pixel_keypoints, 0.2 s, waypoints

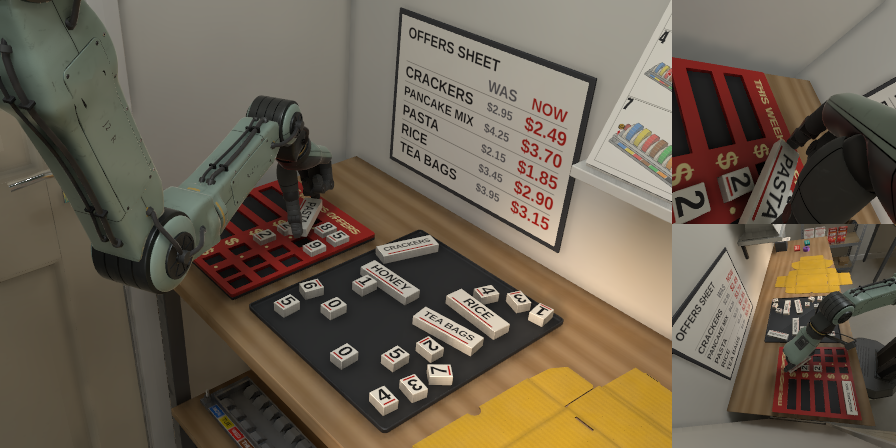R -54 -27 1382, 13 85 51, 24 -52 82, 74, tips 18 -8 149, 20 119 150, 8 53 84, -14 50 75. Camera 775, 2 -85 -53

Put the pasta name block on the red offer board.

R451377517461480525461447516t500504501i500496501m500500501r500500500
